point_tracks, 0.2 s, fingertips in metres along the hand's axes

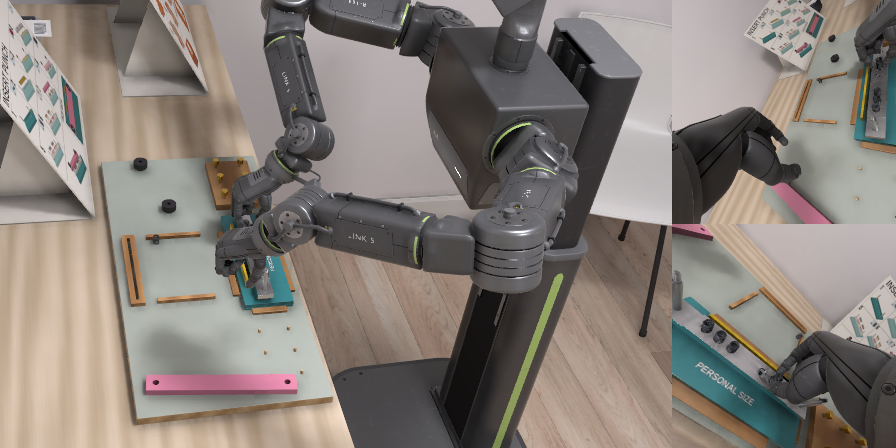R -159 1 1797, -13 77 62, -96 6 -28, 3, tips 13 27 104, 14 48 105, 5 37 59, -8 34 53, -18 34 48. L -151 81 1533, -14 77 62, 90 36 -25, 18, tips 12 -18 104, 13 -60 106, 6 -37 62, -9 -34 55, -18 -33 50. Base. Camera 1208, 14 -77 -62
0: (252.8, 170.6, 1.722)
1: (253.5, 223.2, 1.800)
2: (241.3, 224.0, 1.794)
3 thumb: (0.013, 0.027, 0.104)
4 index: (0.014, 0.048, 0.105)
5 middle: (0.005, 0.037, 0.059)
6 ring: (-0.008, 0.034, 0.053)
7 little: (-0.018, 0.034, 0.048)
10: (244.0, 215.0, 1.459)
11: (248.1, 279.6, 1.528)
12: (226.8, 270.3, 1.538)
13 thumb: (0.012, -0.018, 0.104)
14 index: (0.013, -0.060, 0.106)
15 middle: (0.006, -0.037, 0.062)
16 ring: (-0.009, -0.034, 0.055)
17 little: (-0.018, -0.033, 0.050)
base: (0.000, 0.000, 0.000)

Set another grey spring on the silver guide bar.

0: (251.9, 172.0, 1.725)
1: (251.9, 224.5, 1.802)
2: (241.1, 225.2, 1.797)
3 thumb: (0.013, 0.029, 0.103)
4 index: (0.014, 0.046, 0.105)
5 middle: (0.005, 0.036, 0.060)
7 little: (-0.017, 0.034, 0.047)
10: (243.8, 215.1, 1.459)
11: (248.0, 279.7, 1.528)
12: (226.6, 270.4, 1.538)
13 thumb: (0.012, -0.019, 0.104)
14 index: (0.012, -0.060, 0.105)
